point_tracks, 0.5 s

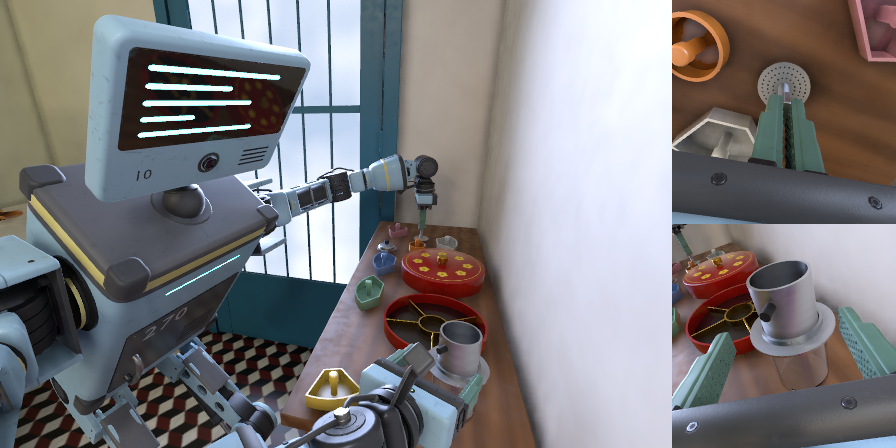R 147 202 475, 64 -9 77, 77 20 -61, 85. L 304 4 1199, 3 95 33, 14 -33 93, 5. Base. Camera 472, -2 -94 -33
0: (397.3, 411.2, 0.383)
1: (406.2, 351.0, 0.507)
2: (477.9, 385.8, 0.443)
10: (422.8, 191.0, 1.160)
11: (420.6, 223.0, 1.211)
12: (421.2, 225.3, 1.188)
base: (0.000, 0.000, 0.000)

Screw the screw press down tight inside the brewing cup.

0: (397.2, 411.3, 0.383)
1: (406.1, 351.0, 0.507)
2: (477.9, 385.9, 0.443)
10: (435.7, 179.9, 1.080)
11: (432.1, 214.9, 1.128)
12: (434.1, 216.8, 1.109)
